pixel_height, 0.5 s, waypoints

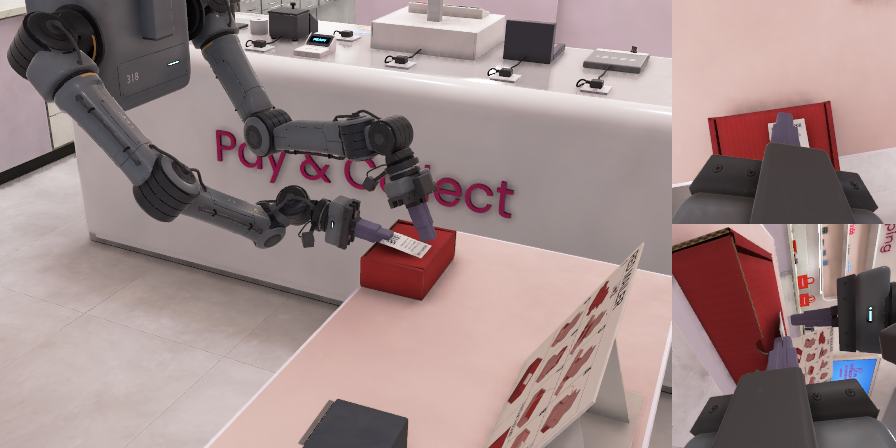R 104 716 1459, 89 14 -43, 13 -99 -6, 0. L 185 695 1429, 36 87 -33, -69 0 -73, 0. Base. Camera 795, 0 43 90, 100 -1 0

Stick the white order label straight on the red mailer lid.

R385236080500500500499 L425246077503502503501 B500500500
